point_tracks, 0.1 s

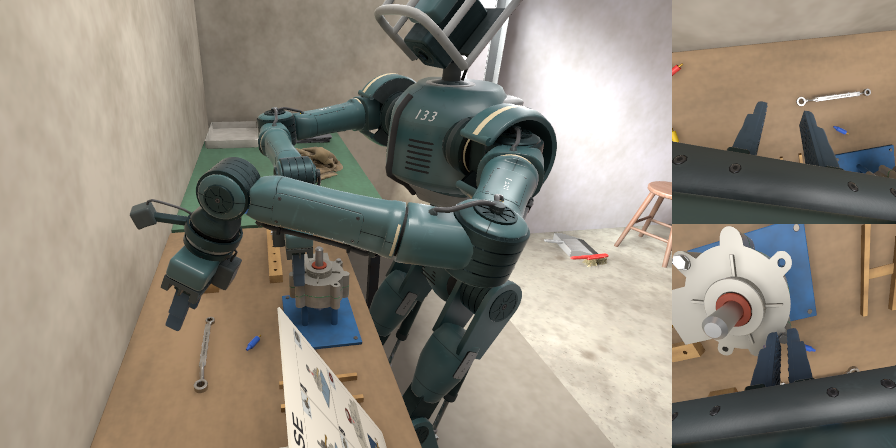R -72 103 833, -1 90 44, 16 44 -88, 9. L -212 120 602, -42 77 47, 18 -44 88, 38. Base. Camera 598, 2 -90 -44
0: (295.8, 220.4, 0.780)
1: (297.0, 272.0, 0.846)
2: (298.3, 280.4, 0.821)
10: (207.6, 244.2, 0.545)
11: (192.7, 296.5, 0.627)
12: (172.6, 321.9, 0.576)
base: (0.000, 0.000, 0.000)

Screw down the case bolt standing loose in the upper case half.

0: (295.8, 220.3, 0.781)
1: (300.5, 272.4, 0.846)
2: (294.8, 280.0, 0.821)
10: (207.4, 244.7, 0.545)
11: (192.6, 297.0, 0.627)
12: (172.5, 322.4, 0.576)
